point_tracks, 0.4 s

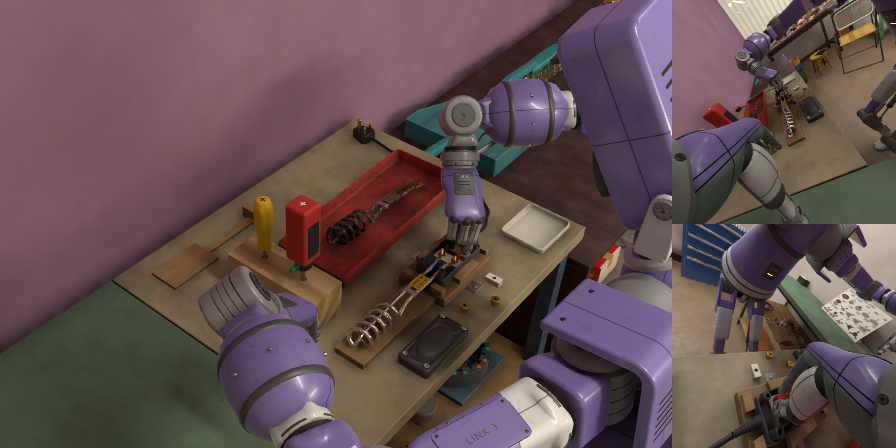R 225 35 1560, -2 78 62, 3 62 -78, 1, tips 15 35 124, 16 57 125, 7 45 62, -10 43 56. L -58 190 1241, -3 76 65, -49 55 -67, 66, tips 15 8 124, 16 -102 125, 6 -43 74, -10 -40 66. Base. Camera 1926, 2 -77 -64
0: (471.8, 187.4, 1.485)
1: (462.7, 239.1, 1.568)
2: (464.4, 246.7, 1.552)
3: (0.015, 0.035, 0.124)
4: (0.016, 0.057, 0.125)
5: (0.007, 0.045, 0.062)
6: (-0.010, 0.043, 0.056)
10: (293.0, 298.3, 1.163)
11: (276.6, 380.0, 1.212)
12: (309.0, 339.6, 1.270)
13: (0.015, 0.008, 0.124)
14: (0.016, -0.102, 0.125)
15: (0.006, -0.043, 0.074)
16: (-0.010, -0.040, 0.066)
base: (0.000, 0.000, 0.000)

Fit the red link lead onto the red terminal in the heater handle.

0: (471.6, 188.5, 1.486)
1: (462.6, 240.1, 1.569)
2: (464.2, 247.4, 1.553)
3: (0.016, 0.044, 0.121)
4: (0.018, 0.048, 0.122)
6: (-0.010, 0.042, 0.056)
10: (292.9, 298.2, 1.163)
11: (276.5, 379.9, 1.212)
12: (308.8, 339.6, 1.270)
15: (0.006, -0.044, 0.074)
